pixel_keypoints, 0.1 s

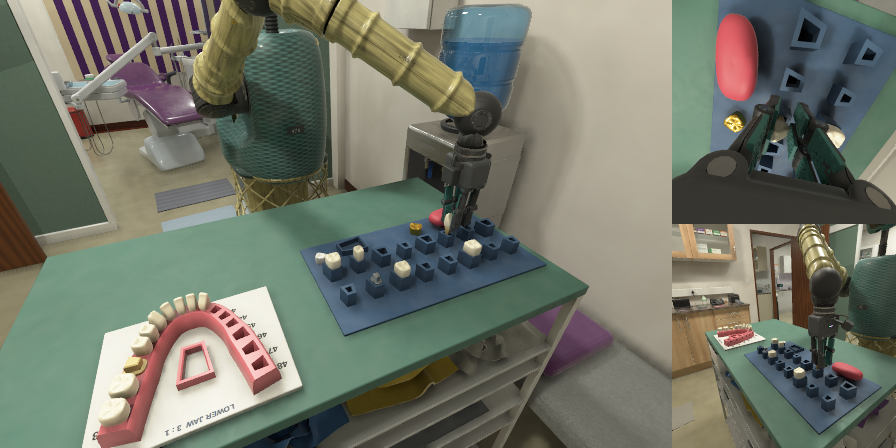R 280 -17 761, 2 84 53, 38 49 -79, 20. Base. Camera 478, -2 -84 -54

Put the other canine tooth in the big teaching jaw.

R629394472615465471624476477 B500500500
